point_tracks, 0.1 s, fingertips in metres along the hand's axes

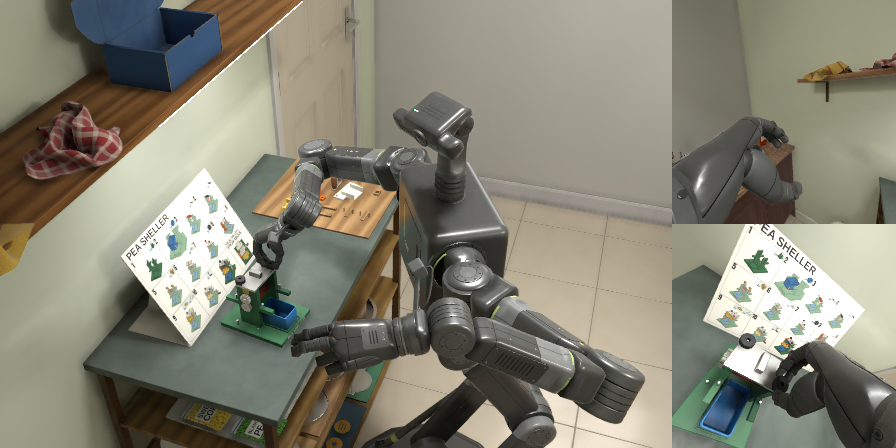R -168 101 1916, 3 81 59, -85 -29 44, 18, tips 15 31 124, 23 64 125, 6 63 125, -10 43 56, -22 42 51. L -31 199 1204, -65 34 68, 75 10 66, 61, tips 15 -8 124, 24 -85 125, 6 -85 125, -10 -40 66, -21 -39 59. Base. Camera 1382, -3 -80 -59
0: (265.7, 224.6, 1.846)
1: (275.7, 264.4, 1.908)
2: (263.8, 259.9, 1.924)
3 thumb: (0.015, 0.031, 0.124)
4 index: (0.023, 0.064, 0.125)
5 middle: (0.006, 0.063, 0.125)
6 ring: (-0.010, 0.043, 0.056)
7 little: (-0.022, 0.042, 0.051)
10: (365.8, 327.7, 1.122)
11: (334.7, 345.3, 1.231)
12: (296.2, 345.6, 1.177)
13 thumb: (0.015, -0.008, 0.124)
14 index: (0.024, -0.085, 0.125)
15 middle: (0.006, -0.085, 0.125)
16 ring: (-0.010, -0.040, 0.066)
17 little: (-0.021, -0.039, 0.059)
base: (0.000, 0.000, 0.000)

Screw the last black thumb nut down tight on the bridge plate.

0: (265.3, 224.6, 1.844)
1: (272.6, 264.0, 1.908)
2: (266.7, 260.2, 1.922)
3 thumb: (0.017, 0.041, 0.122)
4 index: (0.023, 0.059, 0.123)
5 middle: (0.006, 0.058, 0.124)
6 ring: (-0.010, 0.042, 0.056)
7 little: (-0.021, 0.042, 0.051)
10: (365.7, 328.6, 1.121)
11: (334.7, 345.9, 1.230)
12: (296.1, 346.4, 1.176)
17 little: (-0.021, -0.039, 0.060)
